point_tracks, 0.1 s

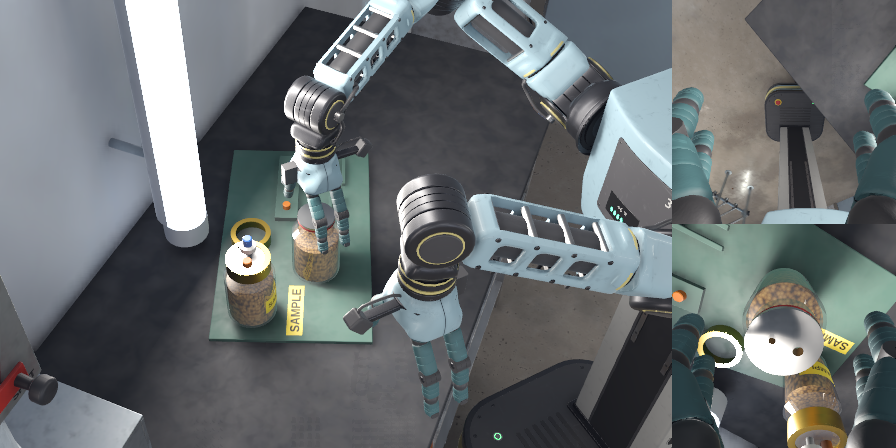R -32 -16 1344, -2 68 74, 44 66 -60, 112, tips 18 -65 131, 19 66 131, -19 66 131, -19 -66 132. L 89 146 953, -2 67 74, -46 -66 59, 112, tips 19 66 131, 19 -66 131, -19 -66 131, -19 66 131. Base. Camera 1122, 2 -67 -74
0: (314.8, 157.3, 1.255)
1: (297.8, 186.4, 1.383)
2: (333.3, 241.0, 1.304)
3: (0.018, -0.065, 0.131)
4: (0.019, 0.066, 0.131)
5: (-0.019, 0.066, 0.131)
6: (-0.019, -0.066, 0.132)
10: (424.0, 286.9, 0.864)
11: (384.8, 310.6, 0.992)
12: (445.6, 398.6, 0.914)
13: (0.019, 0.066, 0.131)
14: (0.019, -0.066, 0.131)
15: (-0.019, -0.066, 0.131)
16: (-0.019, 0.066, 0.131)
base: (0.000, 0.000, 0.000)

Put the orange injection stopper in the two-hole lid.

0: (315.0, 151.4, 1.246)
1: (299.5, 184.6, 1.369)
2: (331.9, 232.0, 1.300)
3: (0.018, -0.053, 0.131)
4: (0.019, 0.054, 0.131)
5: (-0.019, 0.054, 0.131)
6: (-0.019, -0.054, 0.132)
10: (424.2, 286.8, 0.864)
11: (384.8, 310.5, 0.992)
12: (445.5, 398.5, 0.914)
